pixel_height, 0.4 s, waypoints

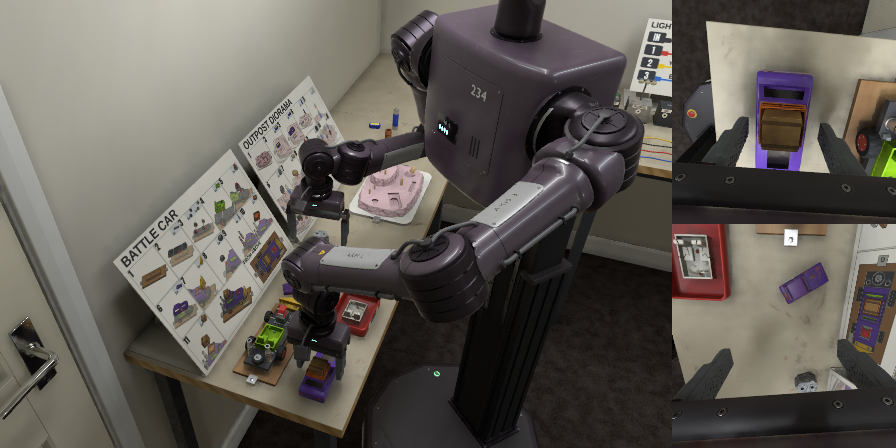R -42 825 990, 0 100 -1, -97 0 26, 110. L -34 913 694, 1 100 0, -93 1 36, 72. Base. Camera 946, 0 62 78, 100 0 0

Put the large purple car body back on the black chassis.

R317236122500500500501 L319367029500500500500 B500500500
